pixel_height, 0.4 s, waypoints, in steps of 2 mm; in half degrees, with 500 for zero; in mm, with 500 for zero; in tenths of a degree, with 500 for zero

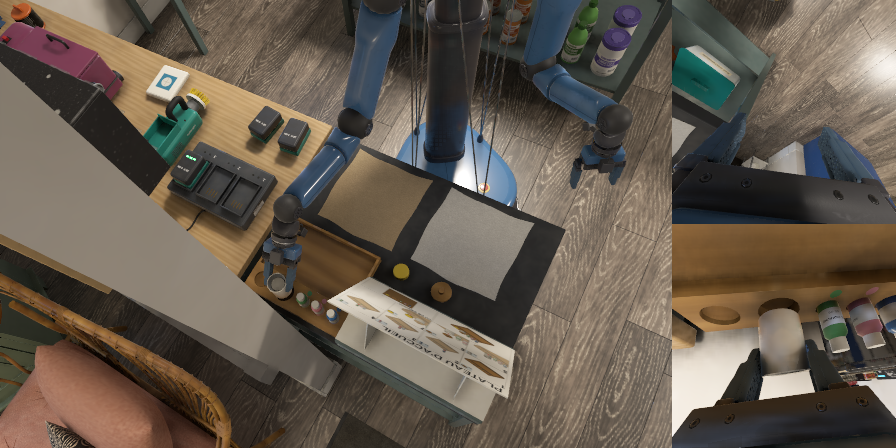R -352 1330 395, -25 67 -70, 94 0 -34, 55. L 533 1362 666, 1 97 -26, 100 0 4, 94. Base. Camera 2278, -13 91 39, 99 14 0

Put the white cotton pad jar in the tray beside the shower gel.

R279282473500500500494 L592180458 B500500500
